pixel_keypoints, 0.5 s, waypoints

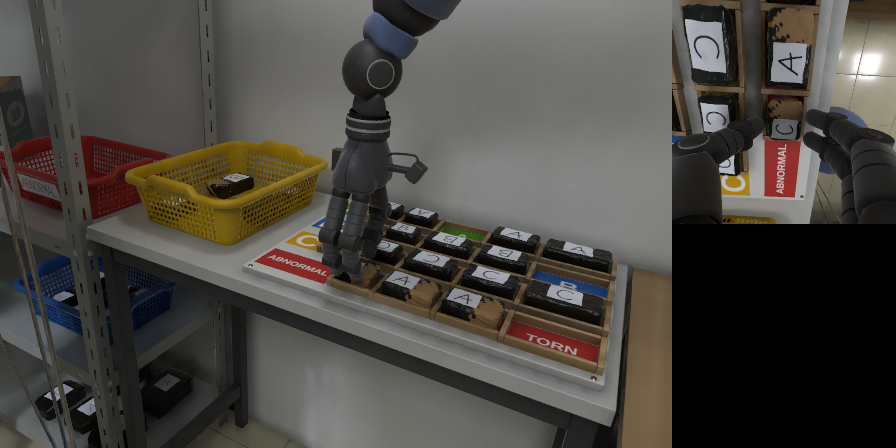R 33 45 776, -5 92 40, -49 32 -81, 49, tips 0 -36 177, 15 35 178, -15 36 179. Base. Camera 398, 5 -92 -39

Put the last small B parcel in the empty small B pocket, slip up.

R509368551522472542490489559t500500500i500500500m500499500 B500500500
